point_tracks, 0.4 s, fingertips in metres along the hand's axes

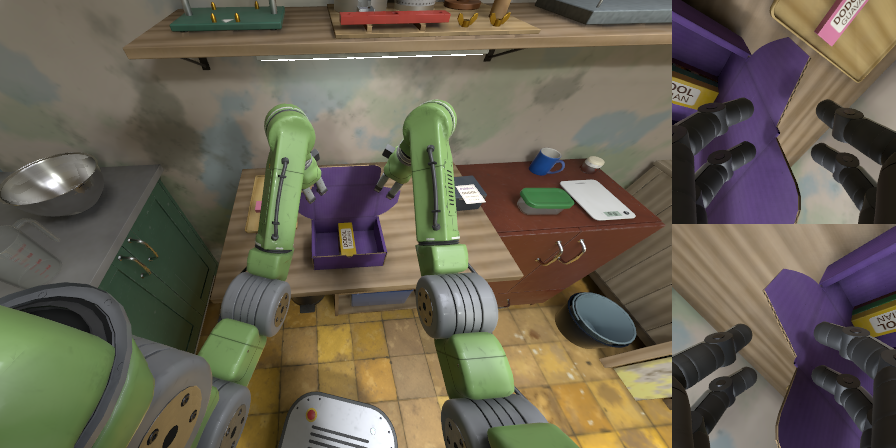R 149 -118 694, -7 22 97, -51 83 -23, 43, tips 18 -30 147, 18 29 147, -18 29 147, -18 -30 147. L -79 -105 684, 1 21 98, -62 -77 17, 44, tips 19 30 147, 18 -30 147, -18 -29 146, -18 30 147. Base. Camera 692, 0 -64 -77
0: (403.7, 159.8, 0.577)
1: (394.4, 171.2, 0.701)
2: (383.7, 189.3, 0.687)
3 thumb: (0.018, -0.030, 0.147)
4 index: (0.018, 0.029, 0.147)
5 middle: (-0.018, 0.029, 0.147)
6 ring: (-0.018, -0.030, 0.147)
10: (299.6, 164.8, 0.567)
11: (299.1, 175.6, 0.690)
12: (313.1, 193.0, 0.679)
13 thumb: (0.019, 0.030, 0.147)
14 index: (0.018, -0.030, 0.147)
15 middle: (-0.018, -0.029, 0.146)
16 ring: (-0.018, 0.030, 0.147)
base: (0.000, 0.000, 0.000)

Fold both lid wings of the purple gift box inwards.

0: (403.6, 160.1, 0.580)
1: (394.4, 171.4, 0.704)
2: (383.7, 189.5, 0.689)
4 index: (0.018, 0.030, 0.147)
5 middle: (-0.018, 0.030, 0.147)
6 ring: (-0.018, -0.029, 0.147)
10: (299.7, 164.8, 0.568)
11: (299.2, 175.5, 0.691)
12: (313.2, 193.0, 0.679)
15 middle: (-0.018, -0.030, 0.147)
